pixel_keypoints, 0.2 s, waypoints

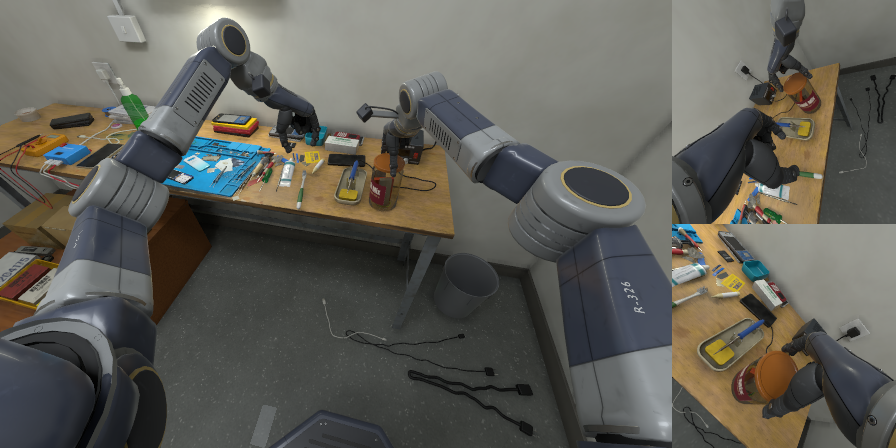R 145 -172 701, 3 69 72, -4 -72 69, 91, tips 15 -6 125, 24 98 127, 6 101 125, -10 43 57, -22 41 51. L -84 -191 622, 0 69 73, -89 34 -31, 30, tips 15 -16 124, 15 -78 126, 7 -44 74, -10 -40 66, -21 -39 60. Camera 548, 0 -69 -73

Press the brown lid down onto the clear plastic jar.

R558337499556423495549386503t500495498i500506498m500505500r500498507l501498506 L458301500455383502473377498t500500500i500500500m500500500r500500500l500500500
